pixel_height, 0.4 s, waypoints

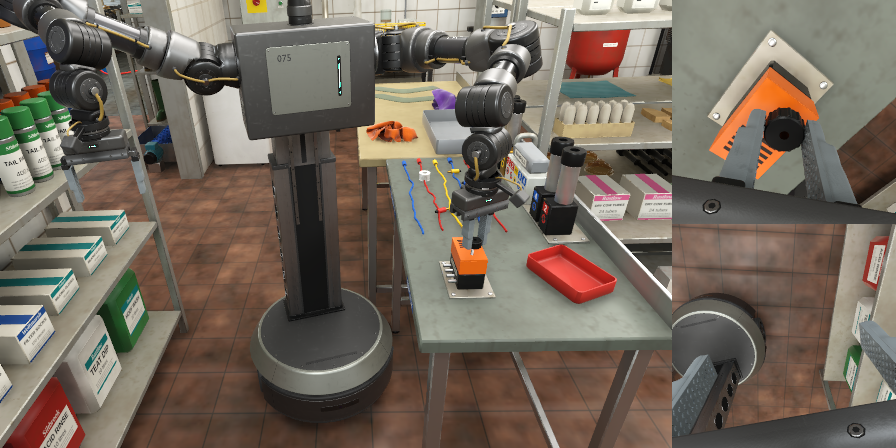R -482 401 858, 0 100 0, -97 0 -25, 110. L 272 532 826, 0 100 0, -91 0 -42, 29. Base. Camera 660, -2 50 86, 100 4 0

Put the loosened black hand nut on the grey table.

R110190259 L479263107500539500490 B500500500
